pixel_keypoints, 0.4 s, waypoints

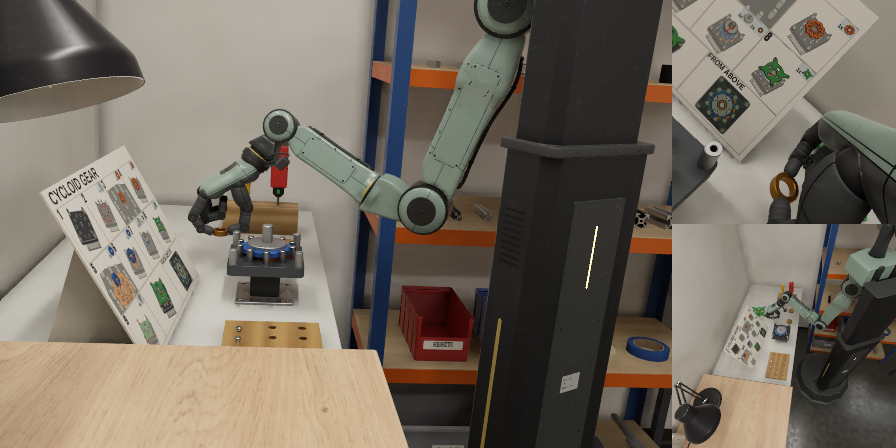R -245 24 1438, -8 96 26, -97 -1 -25, 14, tips 23 33 129, 24 79 130, 8 52 80, -14 49 71. Base. Camera 487, 7 -96 -26

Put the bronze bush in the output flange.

R406398449409486449399486451t500503499i501496499m500501498r500501498 B500500500
